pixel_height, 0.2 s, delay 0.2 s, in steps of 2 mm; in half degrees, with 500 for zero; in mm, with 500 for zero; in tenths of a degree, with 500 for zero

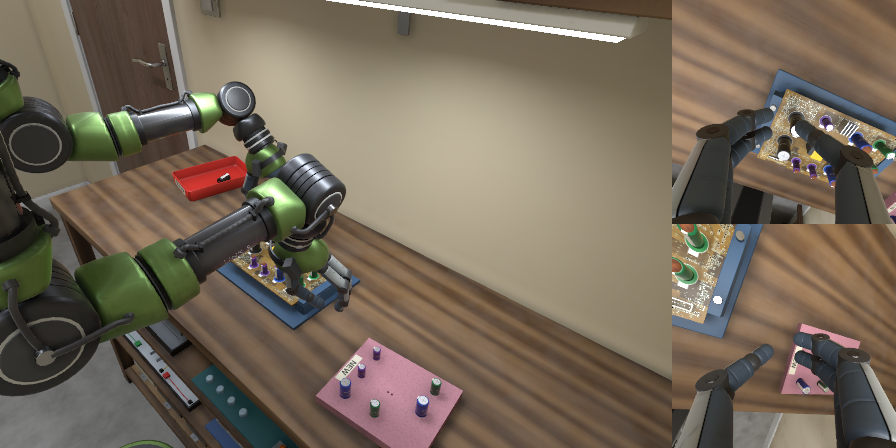R -9 533 563, 39 92 6, 90 -37 -24, 22, tips 0 -20 145, 12 19 146, -12 19 146. L -147 531 852, -4 100 3, 90 5 -43, 24, tips 0 21 145, 12 -20 146, -12 -20 146. Base. Camera 1415, 0 56 83, 100 -1 0

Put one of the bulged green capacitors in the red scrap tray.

R344325441508606517499t500501500i500500500m500500500 L283222442499514500501t500500500i500501500m500500500 B500500500
